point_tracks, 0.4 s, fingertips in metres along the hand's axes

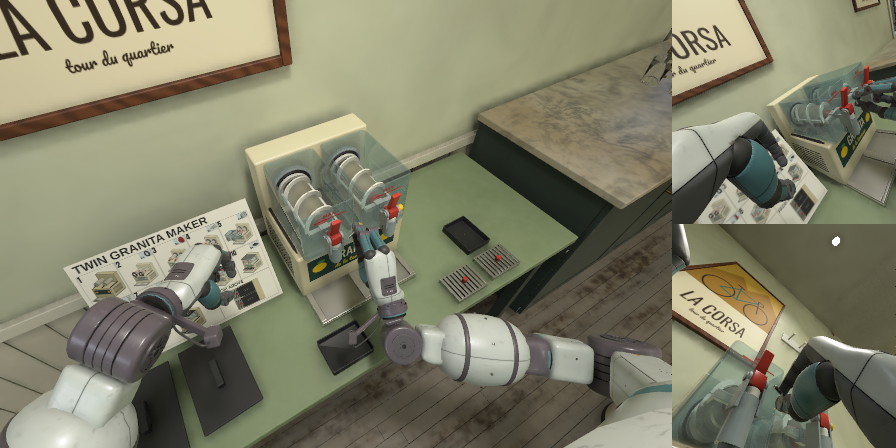R 50 21 769, -34 -69 64, 7 -69 -72, 0, tips 21 49 153, 24 72 155, 9 55 84. L -212 116 653, 13 38 91, 2 92 -39, 12, tips 21 -36 153, 23 -81 155, 9 -54 93. Base. Camera 869, -2 -66 -75
0: (378.9, 273.3, 0.693)
1: (356.3, 235.0, 0.776)
2: (357.3, 229.2, 0.762)
3 thumb: (0.021, 0.049, 0.153)
4 index: (0.024, 0.072, 0.155)
5 middle: (0.009, 0.055, 0.084)
10: (194.7, 266.2, 0.544)
11: (225.7, 290.5, 0.647)
12: (227.3, 274.4, 0.660)
13 thumb: (0.021, -0.036, 0.153)
14 index: (0.023, -0.081, 0.155)
15 middle: (0.009, -0.054, 0.093)
base: (0.000, 0.000, 0.000)

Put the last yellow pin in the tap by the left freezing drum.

0: (370.2, 274.6, 0.692)
1: (355.0, 234.8, 0.779)
2: (356.0, 229.0, 0.764)
3 thumb: (0.022, 0.052, 0.152)
4 index: (0.025, 0.069, 0.154)
5 middle: (0.009, 0.055, 0.085)
10: (194.6, 266.2, 0.544)
11: (225.6, 290.4, 0.648)
12: (227.3, 274.5, 0.660)
13 thumb: (0.021, -0.035, 0.153)
14 index: (0.023, -0.080, 0.155)
15 middle: (0.008, -0.054, 0.093)
